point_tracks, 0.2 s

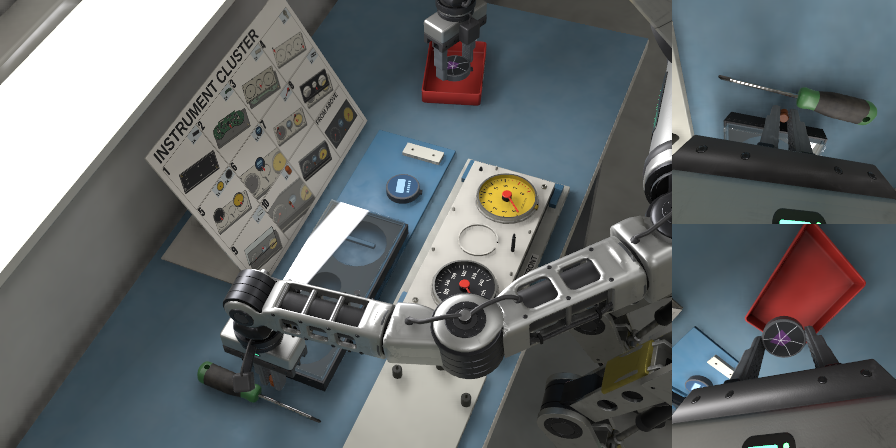R 217 -293 1748, 8 63 77, 75 -55 37, 56. L -93 228 1416, 8 63 77, -90 -29 33, 12. Base. Camera 1245, -8 -63 -77
0: (454.6, 10.2, 1.655)
1: (438.9, 73.1, 1.734)
2: (468.4, 52.8, 1.762)
10: (260.4, 333.5, 1.323)
11: (262.4, 373.5, 1.421)
12: (281.6, 380.9, 1.411)
base: (0.000, 0.000, 0.000)

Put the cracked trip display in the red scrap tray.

0: (453.4, 0.2, 1.676)
1: (441.4, 60.9, 1.757)
2: (463.6, 44.9, 1.780)
10: (260.4, 333.7, 1.323)
11: (263.7, 374.2, 1.421)
12: (280.3, 380.6, 1.411)
